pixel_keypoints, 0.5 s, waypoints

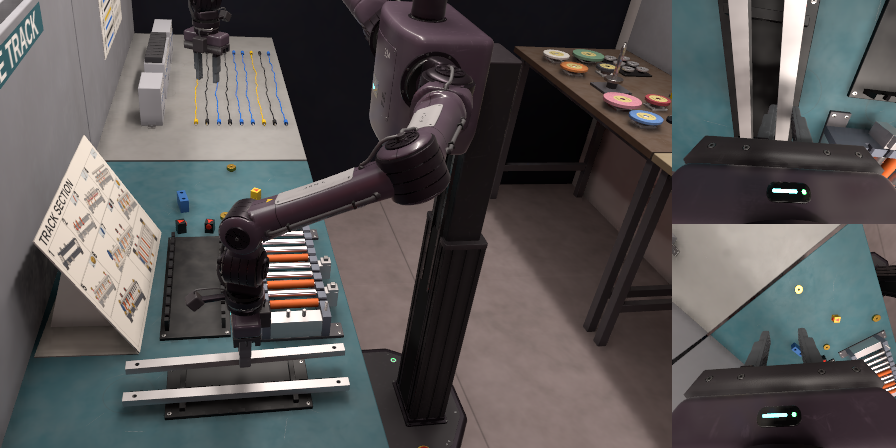R -347 -399 1712, -8 84 54, 93 25 -25, 40. L -169 243 1171, -8 84 54, -20 -54 82, 20. Base. Camera 898, 8 -84 -53

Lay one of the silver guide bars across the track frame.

R370213501362276500381282500 L414523537411597526416604543 B500500500
